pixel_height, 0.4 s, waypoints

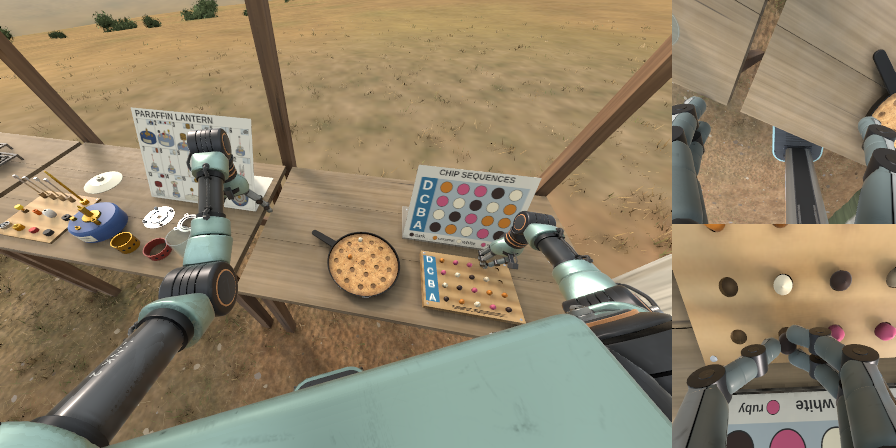R 555 737 384, 0 100 0, -98 0 18, 5, tips 0 -11 145, 12 10 146, -12 11 146. L -283 526 447, 0 100 0, 97 0 24, 126, tips 0 75 145, 12 -74 147, -12 -74 147. Base. Camera 793, 0 79 61, 100 0 0

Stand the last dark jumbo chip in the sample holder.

R485265041500500500495t500509496i500494498m500494498 L243212267500500500500 B500500500
